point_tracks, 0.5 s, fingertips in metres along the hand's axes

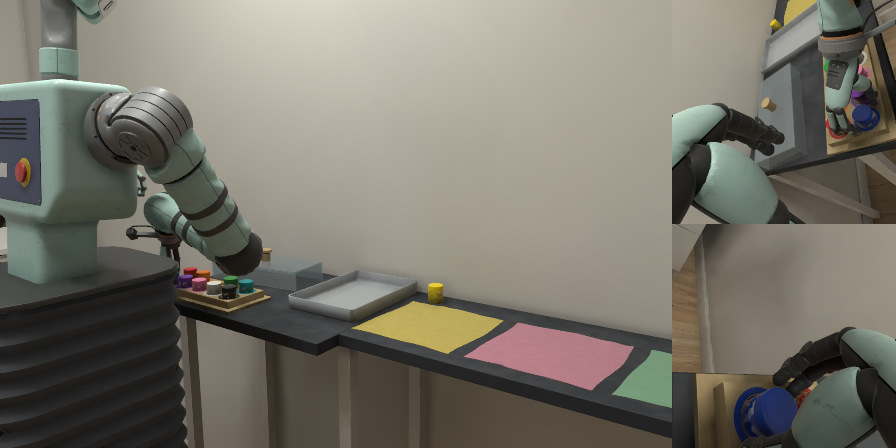R -396 123 1502, 2 98 18, -11 -18 98, 44, tips 13 11 104, 18 67 105, 3 67 105. L -537 -78 1561, 2 98 18, -99 0 10, 81, tips 13 10 103, 18 -89 104, 3 -90 105. Base. Camera 429, -2 -98 -18
0: (166.8, 225.2, 1.480)
1: (168.5, 277.7, 1.471)
2: (172.3, 270.8, 1.534)
3 thumb: (0.013, 0.011, 0.104)
4 index: (0.018, 0.067, 0.105)
5 middle: (0.003, 0.067, 0.105)
10: (116.2, 143.4, 1.539)
11: (101.2, 191.9, 1.566)
12: (139.8, 191.5, 1.556)
13 thumb: (0.013, 0.010, 0.103)
14 index: (0.018, -0.089, 0.104)
15 middle: (0.003, -0.090, 0.105)
base: (0.000, 0.000, 0.000)

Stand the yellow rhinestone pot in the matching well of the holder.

0: (166.2, 216.2, 1.477)
1: (167.8, 268.8, 1.467)
2: (171.8, 262.2, 1.530)
5 middle: (0.003, 0.068, 0.106)
10: (116.3, 143.4, 1.538)
11: (101.2, 191.9, 1.566)
12: (139.8, 191.5, 1.556)
